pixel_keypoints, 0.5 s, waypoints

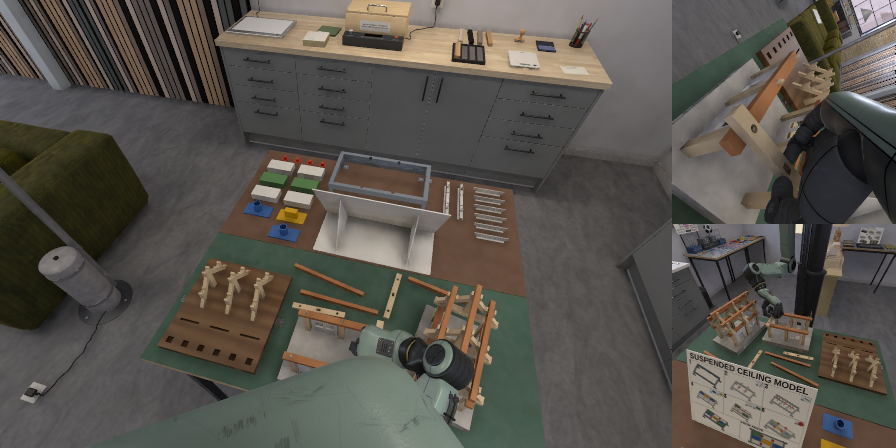R 99 317 827, 9 30 95, -97 -20 15, 7, tips 22 37 128, 24 73 130, 8 52 80, -14 50 72. Base. Head 72 50. Camera 947, 0 -65 -76

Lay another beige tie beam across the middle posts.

R540691500545688499531682501t500495500i499508500m500501508r500499506 B500500500 E499500
